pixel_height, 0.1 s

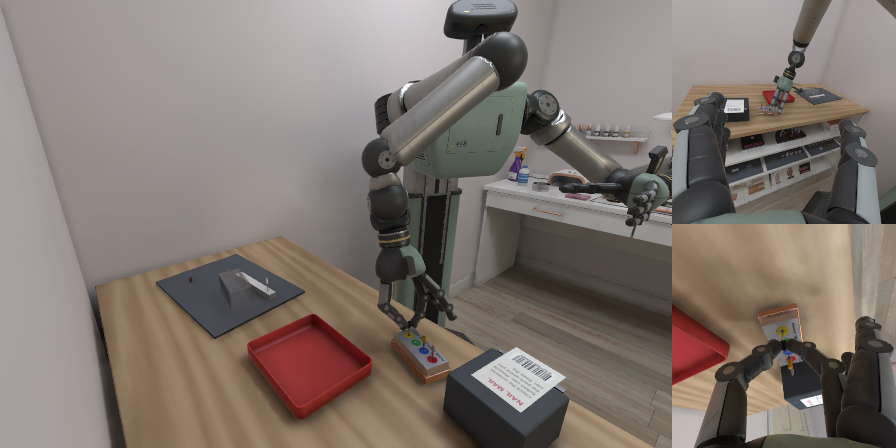R 134 388 537, 17 95 -26, 96 -10 26, 3, tips 0 -12 145, 23 85 143, 0 9 147, -23 78 145. L 544 187 663, -97 7 -25, -25 -5 97, 126, tips 0 76 145, 23 -74 147, 0 -74 147, -23 -74 147. Base. Camera 453, 0 33 94, 100 1 0

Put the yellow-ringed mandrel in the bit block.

R407319065500500500502t500499500i500500500m500501500r500500500 L598198267500500500500
